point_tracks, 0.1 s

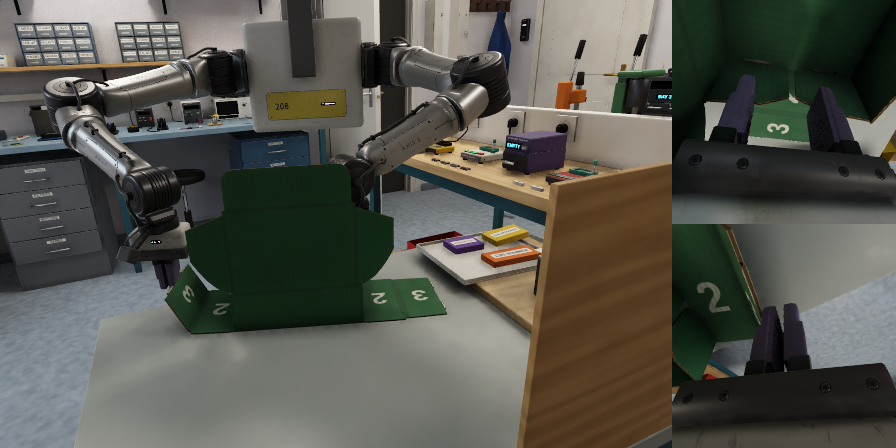R -313 103 793, 5 94 34, -100 6 -3, 5. L 32 80 793, 5 94 32, -3 -32 95, 50. Camera 429, -5 -94 -34
0: (156.8, 217.9, 0.752)
1: (175.7, 277.5, 0.794)
2: (162.2, 278.3, 0.793)
10: (349.1, 204.6, 0.754)
11: (350.7, 258.3, 0.826)
12: (353.0, 273.7, 0.760)

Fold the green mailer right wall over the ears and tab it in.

0: (177.3, 202.9, 0.746)
1: (204.6, 263.2, 0.788)
2: (172.3, 265.2, 0.786)
10: (349.8, 210.0, 0.760)
11: (351.1, 262.0, 0.834)
12: (353.4, 278.4, 0.768)
